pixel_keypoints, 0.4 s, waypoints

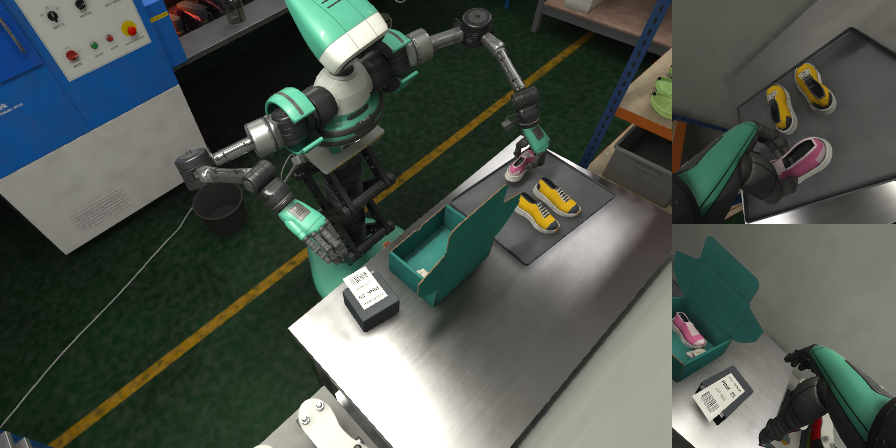R -28 50 1052, 29 69 66, 74 28 -62, 96, tips 15 -12 123, 21 106 124, 4 106 125, -13 107 122, -28 104 102. L 616 -207 1451, -5 47 88, -70 -65 31, 29, tips 15 -24 124, 23 -67 125, 6 -69 125, -10 -41 57, -21 -40 52. Base. Camera 2065, -10 -60 -79

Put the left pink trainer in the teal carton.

R471475501471519501505540500t500500500i500500500r500500500l500500500 L705347454683380456692390459t501482495i499509498m500510496r500500500l500500500 B500500500
